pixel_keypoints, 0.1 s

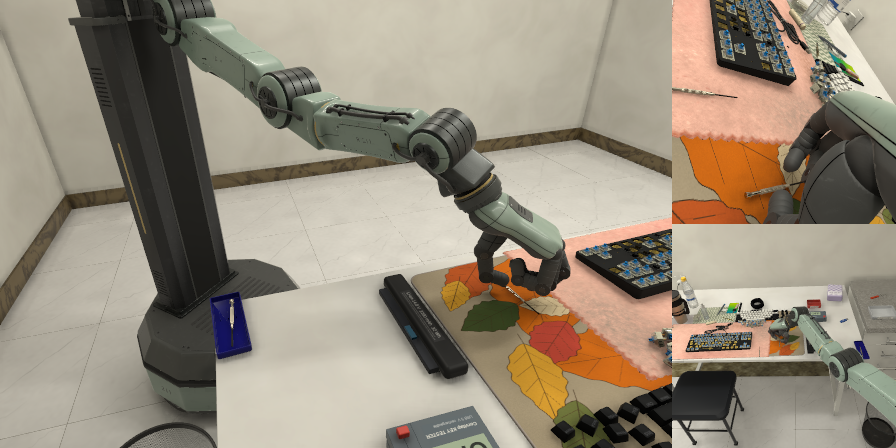R 275 100 646, 5 89 45, 93 12 -34, 11, tips 22 35 129, 23 78 130, 8 53 89, -13 48 79. Camera 432, -4 -87 -49

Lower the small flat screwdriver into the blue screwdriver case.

R687503512663602512688610509t500500500i500500500m500500499r500500500
